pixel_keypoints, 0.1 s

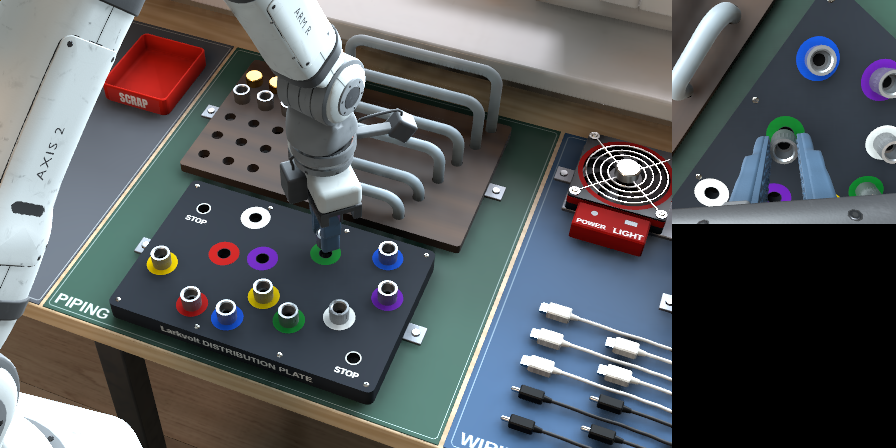R -11 9 1192, 1 67 75, 34 70 -63, 21. Camera 939, -1 -67 -74

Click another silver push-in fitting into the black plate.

R486404502485505497491524508
